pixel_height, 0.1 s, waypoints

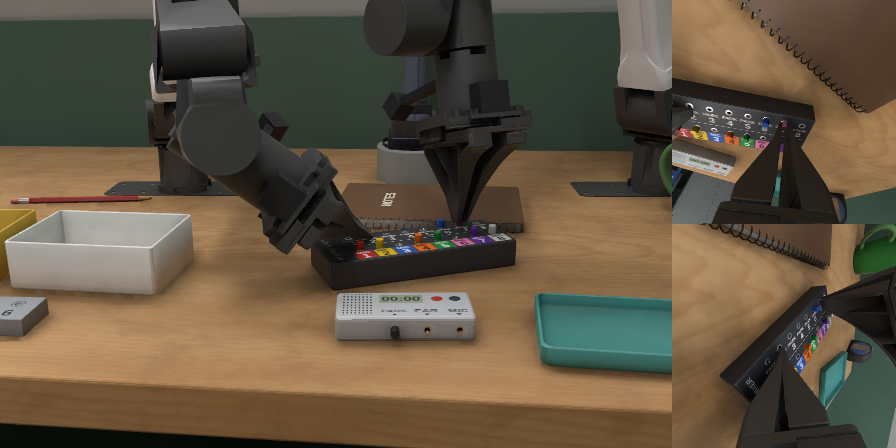R 20 228 698, 78 62 10, 62 -78 6, 0. L 116 221 734, 9 96 -25, 95 0 31, 5. Camera 263, -1 30 95, 100 2 0

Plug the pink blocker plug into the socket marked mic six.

R362229035499500501500 L458199051500500500495
